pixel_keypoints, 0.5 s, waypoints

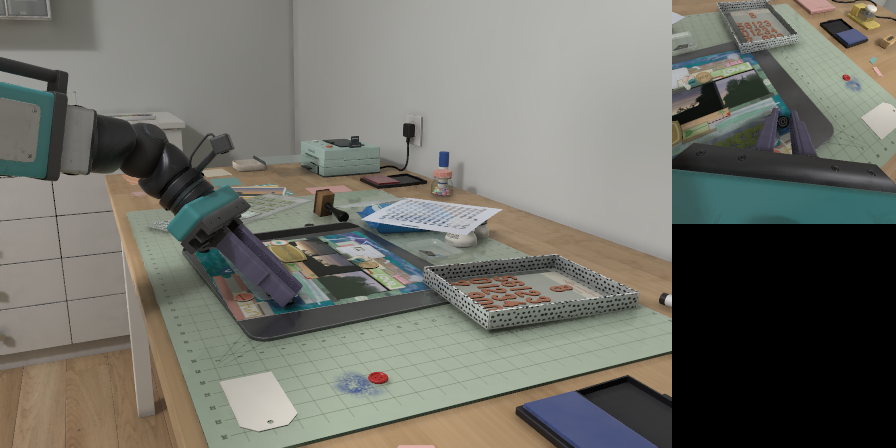R -65 89 820, 72 70 1, -24 26 -94, 21. Camera 336, 0 -96 -27

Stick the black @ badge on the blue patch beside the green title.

R386507500456589508444611491
